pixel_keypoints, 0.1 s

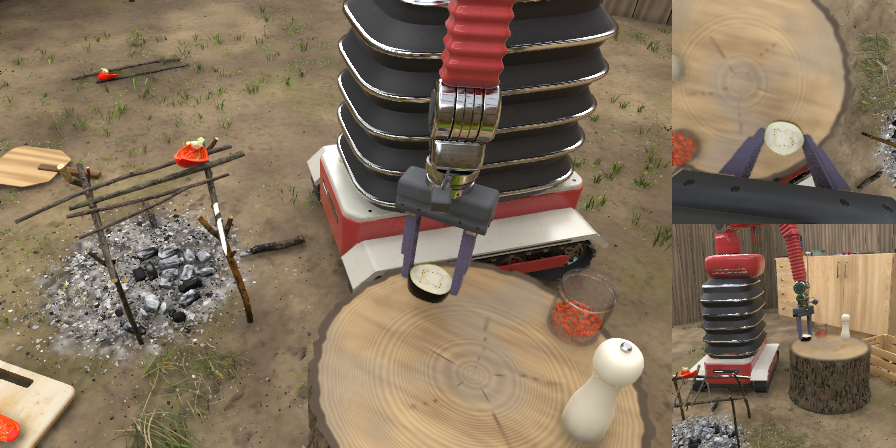R 146 79 830, -4 80 60, -88 -30 35, 66. Camera 968, 1 -76 -65

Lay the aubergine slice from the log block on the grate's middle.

R580473510594581509546554509
